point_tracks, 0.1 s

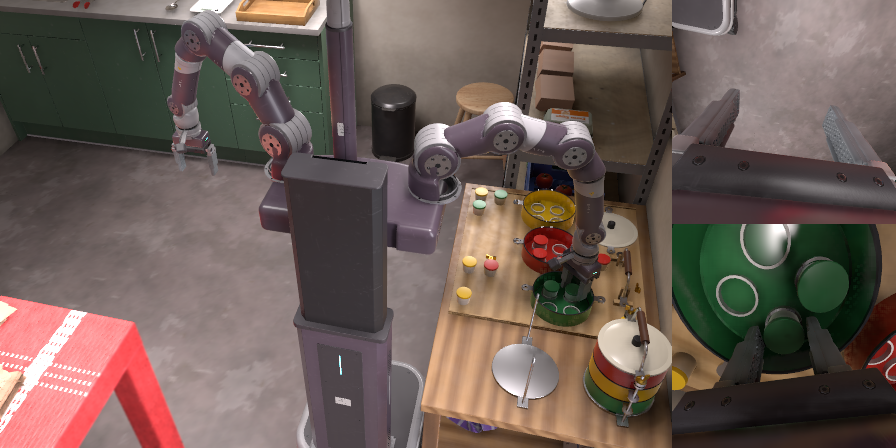R 656 180 1774, 6 74 66, -49 -56 67, 49. L -410 -168 1914, 5 74 67, -96 -14 23, 94. Base. Camera 1396, -5 -74 -67
0: (581.5, 257.2, 1.694)
1: (582.2, 296.0, 1.751)
2: (563.8, 280.4, 1.797)
10: (189.0, 132.8, 1.834)
11: (179.8, 164.3, 1.927)
12: (214.8, 169.0, 1.901)
base: (0.000, 0.000, 0.000)

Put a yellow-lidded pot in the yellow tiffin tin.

0: (584.6, 249.8, 1.673)
1: (585.3, 289.3, 1.730)
2: (566.6, 273.6, 1.776)
10: (189.1, 132.8, 1.834)
11: (179.9, 164.3, 1.927)
12: (214.8, 168.9, 1.901)
